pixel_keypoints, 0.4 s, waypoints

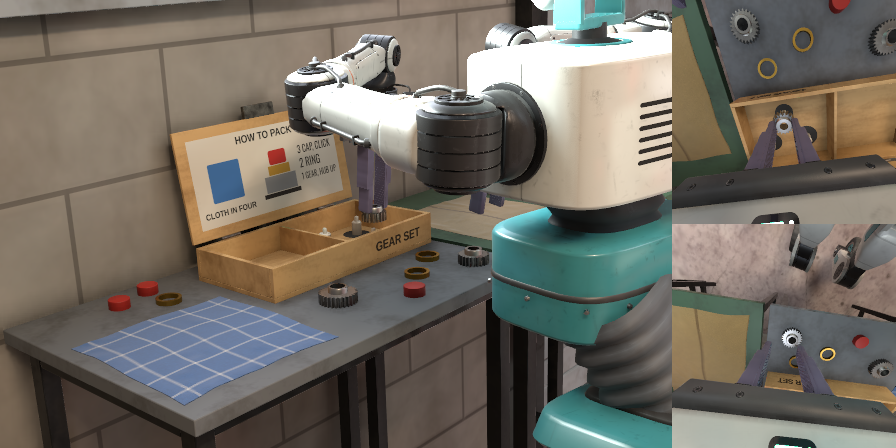R 249 -37 1510, -8 92 38, -69 23 -69, 46. L 65 -37 1599, -1 94 33, -69 23 -68, 29. Base. Camera 486, -5 -96 -27

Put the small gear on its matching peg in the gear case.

R660360500660459500637472500 L537375503532476508539472496 B499500500
